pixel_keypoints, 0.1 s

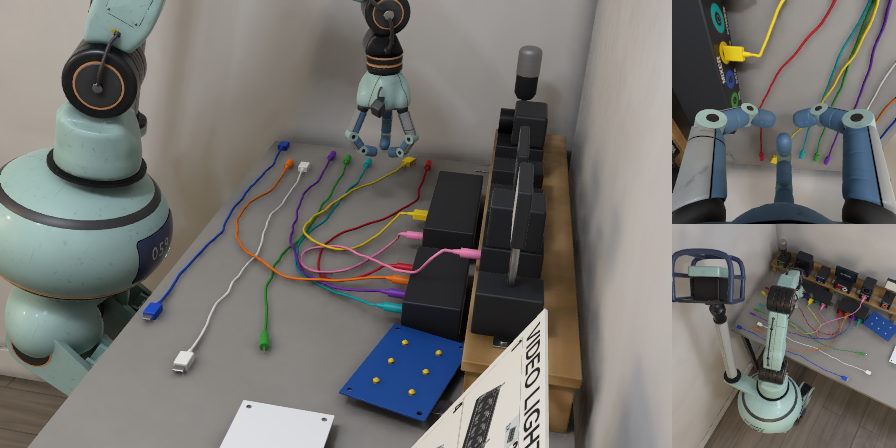R 82 -122 1454, 2 88 47, -78 -29 56, 23, tips 0 -19 133, 17 10 133, -17 10 133. Base. Camera 652, 3 -89 -45

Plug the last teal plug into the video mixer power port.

R543285538550383540531377534t500500500i500501500m499500500 B500500500
